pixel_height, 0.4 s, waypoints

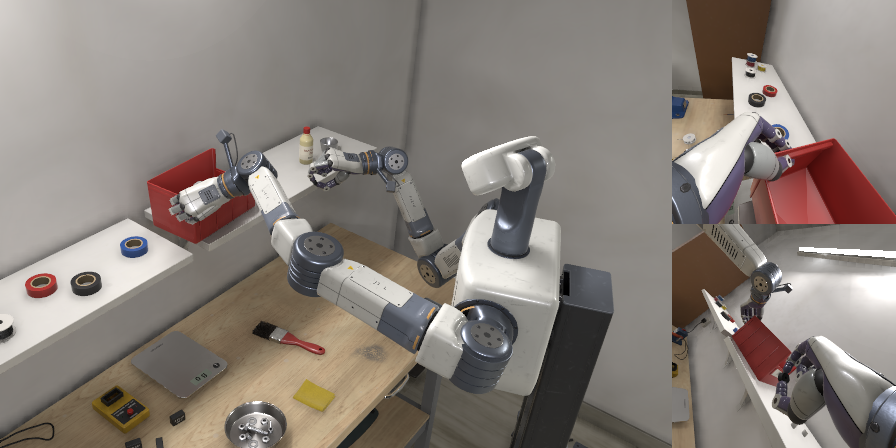R -22 845 1525, -78 63 -5, -59 -75 -31, 6, tips 18 31 107, 18 61 108, 6 45 62, -10 43 56, -22 42 50. L -332 814 1347, -60 59 54, 64 -6 77, 0, tips 16 -39 124, 21 -51 125, 5 -51 125, -12 -50 121, -28 -48 109. Base. Camera 1327, 3 54 84, 100 -5 0

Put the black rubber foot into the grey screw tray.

R351209387490515486494t500503498i501493497m500499501r500500500l500500500 L177202513500500500501t506460476i498523488m500510495r501507497l501501499 B500500500
